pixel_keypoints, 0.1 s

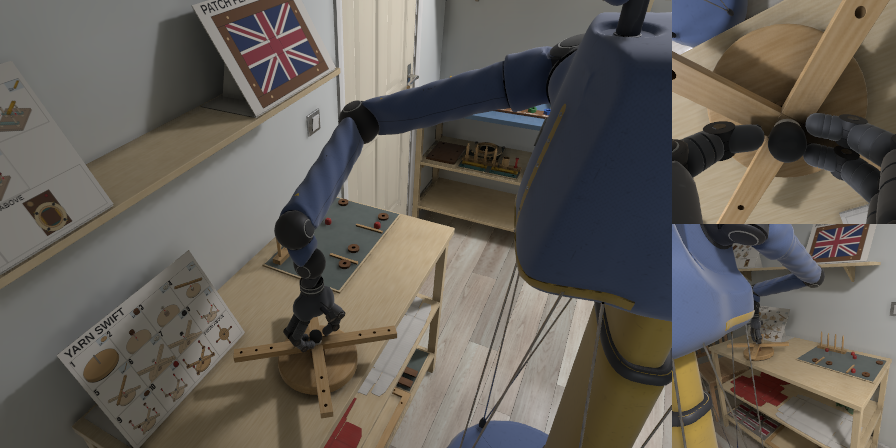R -49 305 1327, 5 81 58, -83 35 -42, 35, tips 0 -29 158, 15 28 160, -15 29 160. Base. Camera 1112, -4 -82 -58

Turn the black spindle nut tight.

R477621499485660502476678496t500500500i500499499m500499500 B500500500
